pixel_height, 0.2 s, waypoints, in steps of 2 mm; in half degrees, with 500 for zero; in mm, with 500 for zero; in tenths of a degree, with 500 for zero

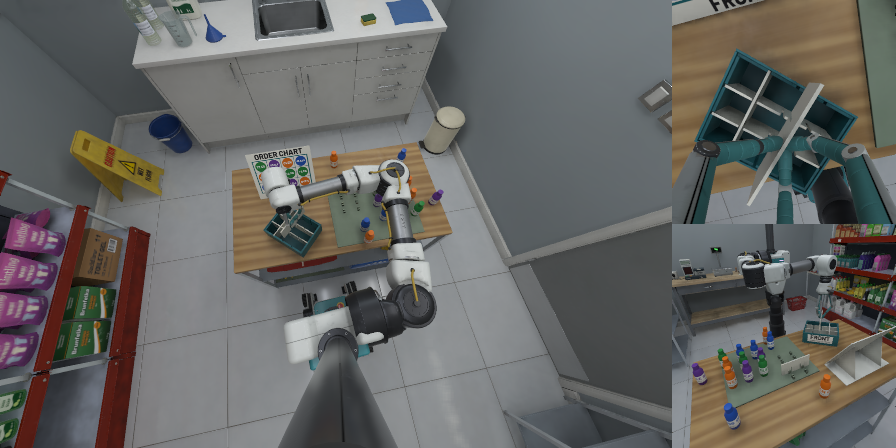R -189 893 376, 0 100 0, 84 0 -54, 0, tips 0 -7 199, 4 4 199, -5 4 198. Base. Camera 1855, 0 93 37, 100 0 0

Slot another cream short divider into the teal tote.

R289220477500497500522t500521491i480482488m520486490 B500500500
